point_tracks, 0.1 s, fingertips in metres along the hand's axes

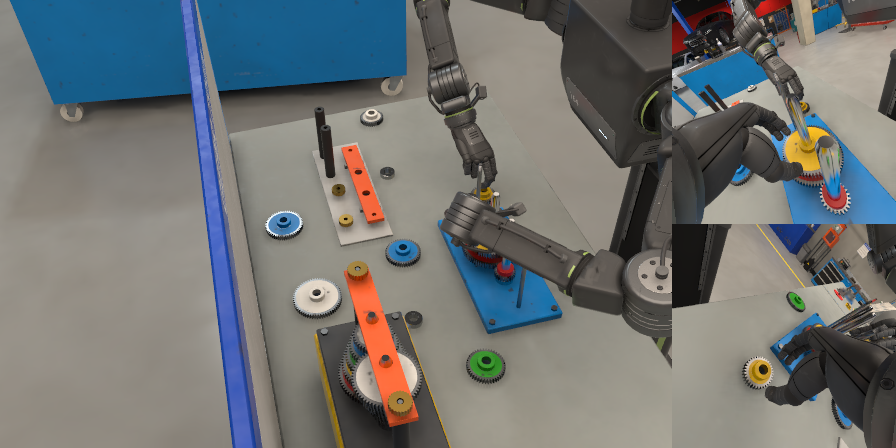R 295 -101 1489, 7 71 70, 47 59 -66, 40, tips 13 13 104, 19 65 105, 5 66 105, -8 34 55, -18 33 50. L 267 8 1307, 42 52 74, 24 73 -64, 40, tips 13 -13 104, 20 -65 105, 6 -66 105, -8 -34 52, -18 -33 48. Base. Camera 1047, -8 -71 -70
0: (480.9, 127.6, 1.405)
1: (468.5, 166.4, 1.508)
2: (485.8, 182.2, 1.469)
3 thumb: (0.013, 0.013, 0.104)
4 index: (0.019, 0.065, 0.105)
5 middle: (0.005, 0.066, 0.105)
6 ring: (-0.008, 0.034, 0.055)
7 little: (-0.018, 0.033, 0.050)
10: (462.4, 190.6, 1.218)
11: (487.4, 239.4, 1.288)
12: (475.3, 215.4, 1.326)
13 thumb: (0.013, -0.013, 0.104)
14 index: (0.020, -0.065, 0.105)
15 middle: (0.006, -0.066, 0.105)
16 ring: (-0.008, -0.034, 0.052)
17 little: (-0.018, -0.033, 0.048)
base: (0.000, 0.000, 0.000)

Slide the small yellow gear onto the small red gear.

0: (486.9, 131.0, 1.409)
1: (473.5, 169.9, 1.512)
2: (492.2, 184.9, 1.474)
4 index: (0.019, 0.066, 0.106)
5 middle: (0.004, 0.066, 0.105)
6 ring: (-0.009, 0.034, 0.055)
7 little: (-0.017, 0.033, 0.050)
10: (468.9, 218.2, 1.183)
11: (488.0, 271.2, 1.251)
12: (475.7, 246.0, 1.291)
15 middle: (0.006, -0.065, 0.105)
16 ring: (-0.008, -0.034, 0.054)
